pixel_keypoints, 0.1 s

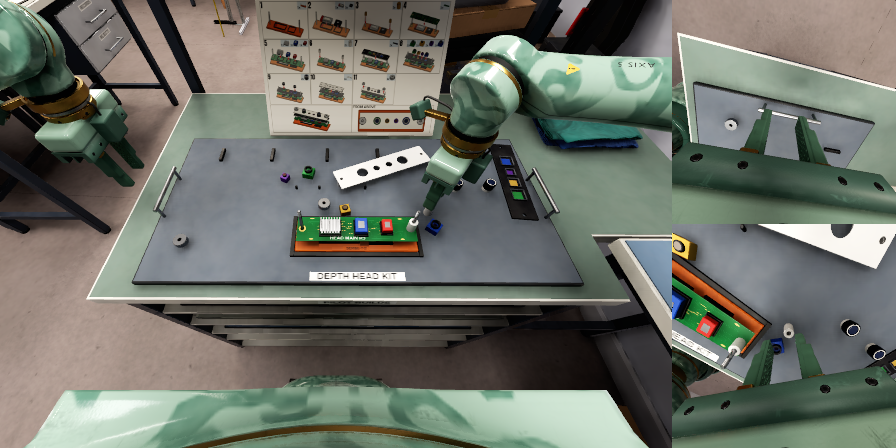R 183 -51 476, 0 53 85, 62 -67 42, 30. L -370 -95 464, -1 53 85, 0 -85 53, 33. Base. Head 0 58. Camera 453, 0 -53 -85

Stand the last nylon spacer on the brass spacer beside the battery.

R622388540590473535604449531 L238330500300404500288436500 B500500500 E500499
